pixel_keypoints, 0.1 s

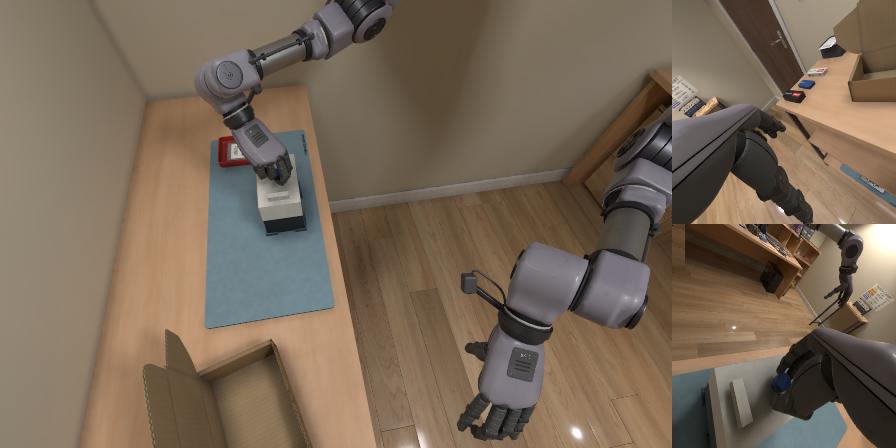R -141 -120 779, -2 53 85, 78 54 -32, 26, tips 15 26 124, 22 67 125, 5 68 126, -11 40 66, -27 37 60. L 213 255 531, -9 57 82, 23 -79 57, 96, tips 15 12 123, 26 -105 124, 5 -106 125, -16 -106 122, -40 -102 103. Base. Camera 749, 0 -53 -85

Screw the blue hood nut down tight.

R430364497429421491449424505t500500500i500500500r500500499l500500499 L671714500633684500632800500 B500500500
